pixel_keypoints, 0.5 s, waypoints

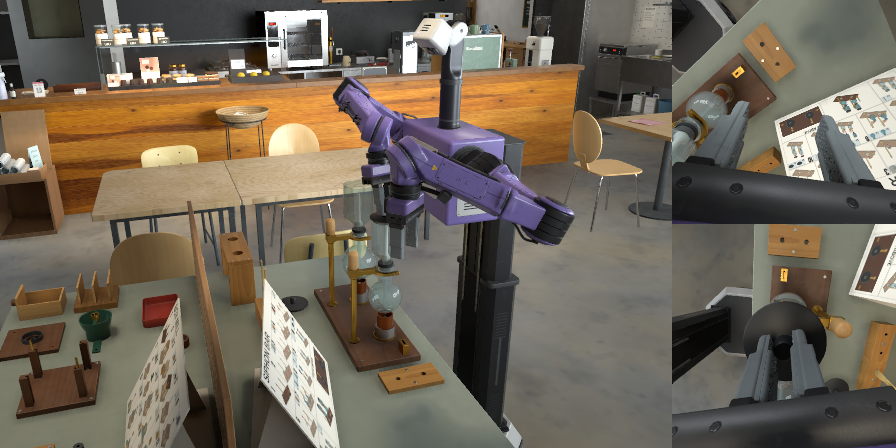R 129 -37 1538, 12 97 19, -85 20 -48, 19. L 156 52 1341, 2 93 36, -52 31 -79, 66. Base. Camera 917, -2 -93 -36

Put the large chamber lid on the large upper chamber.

R542394494556460497539466492 L568458500 B500500500
